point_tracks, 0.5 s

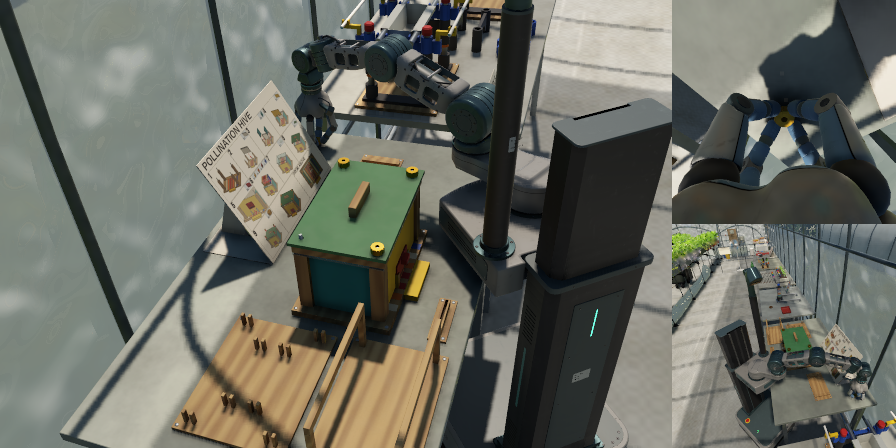R -58 -257 2015, 7 78 63, -98 -8 20, 22, tips 0 -20 157, 20 0 157, 0 21 157, -20 0 157. Base. Camera 1061, -7 -78 -62
0: (312.0, 101.7, 1.940)
1: (322.4, 137.6, 2.011)
2: (308.9, 136.9, 2.019)
3: (0.000, -0.020, 0.157)
4: (0.020, 0.000, 0.157)
5: (0.000, 0.021, 0.157)
6: (-0.020, 0.000, 0.157)
base: (0.000, 0.000, 0.000)

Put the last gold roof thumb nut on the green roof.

0: (321.0, 88.3, 1.849)
1: (329.0, 125.4, 1.925)
2: (319.9, 126.7, 1.923)
3: (0.000, -0.011, 0.153)
4: (0.006, 0.000, 0.150)
5: (0.000, 0.007, 0.150)
6: (-0.006, 0.000, 0.150)
